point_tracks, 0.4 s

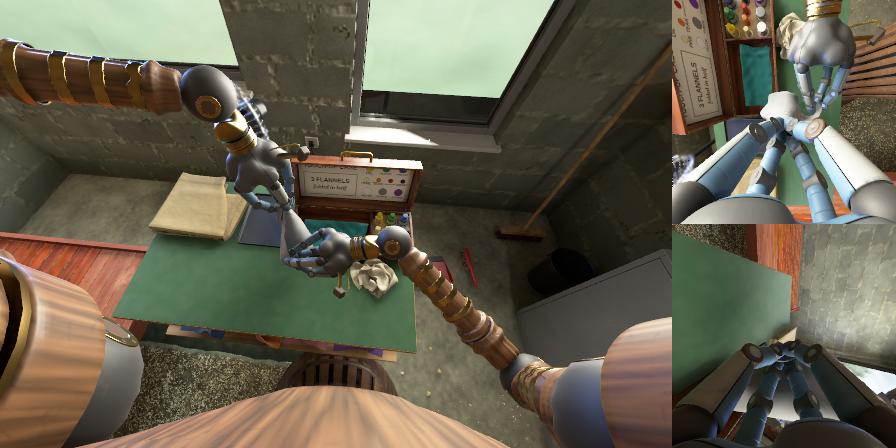R -121 98 722, -92 19 35, -26 -95 -17, 1, tips 0 -9 180, 10 -1 181, -1 11 184, -11 2 184. L -131 -54 641, 25 54 81, 59 58 -57, 0, tips 0 11 181, 9 1 182, -2 -8 183, -14 -2 180. Camera 1708, 0 -53 -85
0: (331.0, 251.7, 0.680)
1: (292.6, 261.5, 0.724)
2: (290.5, 254.7, 0.720)
3: (0.000, -0.009, 0.180)
4: (0.010, -0.001, 0.181)
5: (-0.001, 0.011, 0.184)
6: (-0.011, 0.002, 0.184)
10: (258.2, 166.7, 0.544)
11: (283.9, 203.4, 0.635)
12: (280.0, 199.1, 0.647)
13: (0.000, 0.011, 0.181)
14: (0.009, 0.001, 0.182)
15: (-0.002, -0.008, 0.183)
16: (-0.014, -0.002, 0.180)

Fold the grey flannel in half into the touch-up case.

0: (336.9, 250.8, 0.662)
1: (298.9, 261.6, 0.712)
2: (296.6, 254.8, 0.709)
3: (0.000, 0.019, 0.161)
4: (-0.029, 0.000, 0.150)
5: (0.000, -0.035, 0.152)
6: (0.034, 0.000, 0.151)
10: (253.1, 166.6, 0.546)
11: (279.2, 203.4, 0.637)
12: (275.9, 198.8, 0.649)
13: (0.000, -0.005, 0.172)
14: (-0.014, 0.000, 0.168)
15: (0.000, 0.017, 0.170)
16: (0.005, 0.000, 0.168)
